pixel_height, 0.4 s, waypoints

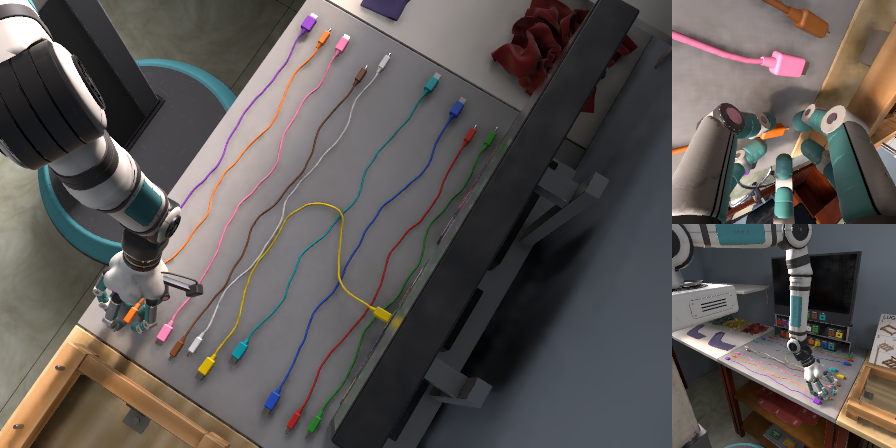R -358 1245 121, -33 79 -52, -84 -50 -22, 36, tips 0 -26 147, 25 -8 147, 15 21 146, -15 21 147, -25 -8 147. Base. Camera 1274, 1 98 22, 100 -1 0

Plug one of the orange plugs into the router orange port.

R127314023500500500484t500509500i491503500m495493500r506492500l507503500
